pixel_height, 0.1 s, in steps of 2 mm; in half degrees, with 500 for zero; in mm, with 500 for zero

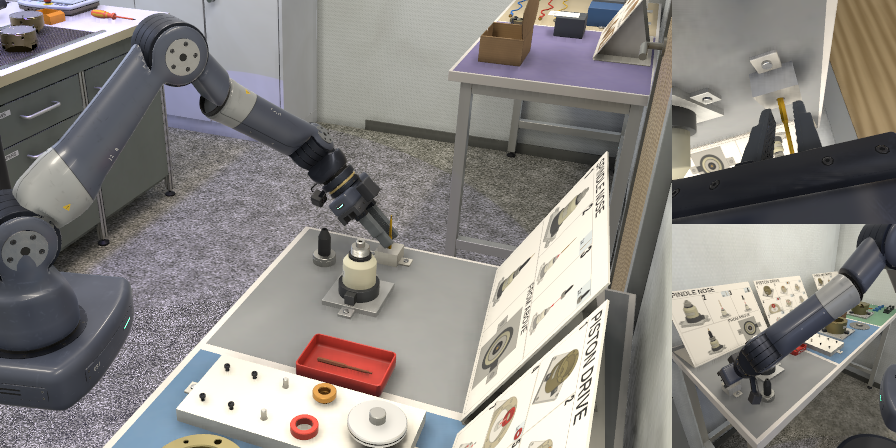R 108 695 1238, 66 70 -26, 37 0 93, 22. Camera 1593, 1 48 88, 100 -1 0

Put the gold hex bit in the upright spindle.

R387236449500500500478
